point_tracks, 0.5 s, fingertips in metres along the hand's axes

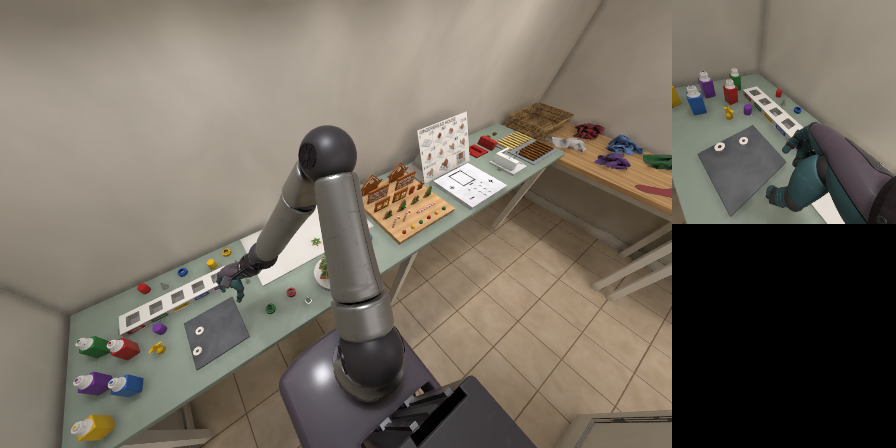R -336 224 753, -17 85 49, -88 -36 31, 34, tips 15 13 125, 15 80 125, 6 43 74, -10 40 66, -22 39 59. Base. Camera 889, 0 -65 -76
0: (228.3, 264.0, 0.694)
1: (236.5, 296.6, 0.744)
2: (224.0, 289.0, 0.761)
3 thumb: (0.015, 0.013, 0.125)
4 index: (0.015, 0.080, 0.125)
5 middle: (0.006, 0.043, 0.074)
6 ring: (-0.010, 0.040, 0.066)
7 little: (-0.022, 0.039, 0.059)
base: (0.000, 0.000, 0.000)

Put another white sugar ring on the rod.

0: (194.5, 292.0, 0.716)
1: (207.1, 321.6, 0.767)
2: (193.4, 316.0, 0.779)
3 thumb: (0.016, 0.012, 0.125)
4 index: (0.015, 0.081, 0.125)
7 little: (-0.021, 0.039, 0.059)
